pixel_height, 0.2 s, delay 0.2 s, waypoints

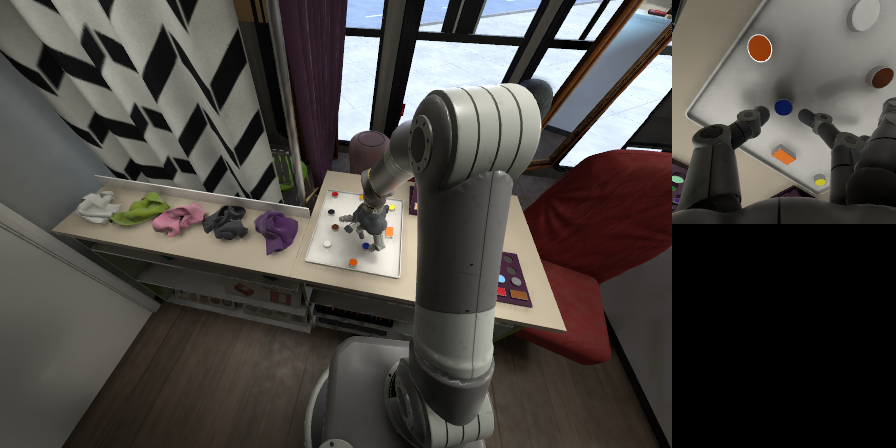R 112 719 497, -1 100 1, -52 -1 85, 39, tips 0 -32 176, 30 124 157, 0 30 178, -30 119 162. Base. Camera 771, 0 78 62, 100 0 0

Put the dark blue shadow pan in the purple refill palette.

R366241042500500500501t500499501i500499501m500500500r500505495 B500500501
